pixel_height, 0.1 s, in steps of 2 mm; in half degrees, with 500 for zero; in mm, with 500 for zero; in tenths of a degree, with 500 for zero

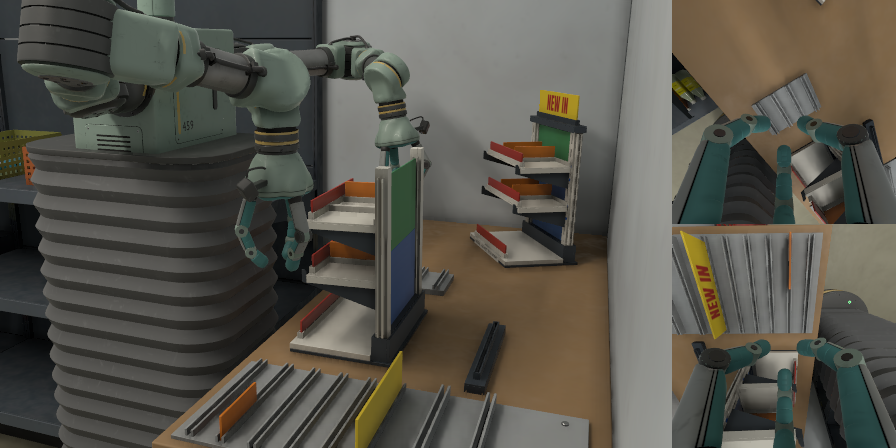R -78 292 932, 1 100 2, -63 -1 78, 36, tips 0 -26 147, 22 13 147, -22 14 146. L 147 300 1452, 18 98 -7, 93 -19 -32, 36, tips 0 26 147, 23 -13 146, -23 -13 146. Base. Camera 1260, 0 25 97, 100 0 0

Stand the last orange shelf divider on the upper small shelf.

R261298460499474500499t500500500i499500499m499500500 L404186480500500500501i500500500m500500500 B500500500
